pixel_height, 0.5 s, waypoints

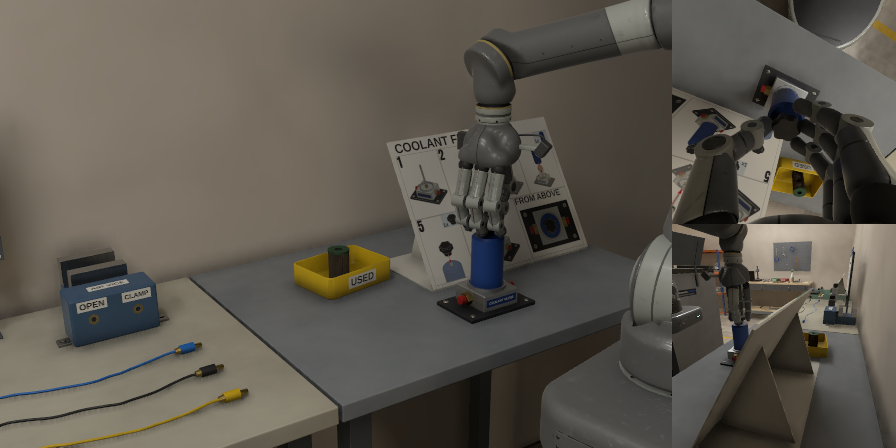R 260 443 1339, 0 100 1, -60 1 -80, 34, tips 0 -27 176, 30 20 177, 0 30 178, -30 21 177. Camera 607, -1 31 95, 100 3 0

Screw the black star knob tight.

R489219164500543500484t500524489i500490497m500481495r500490497
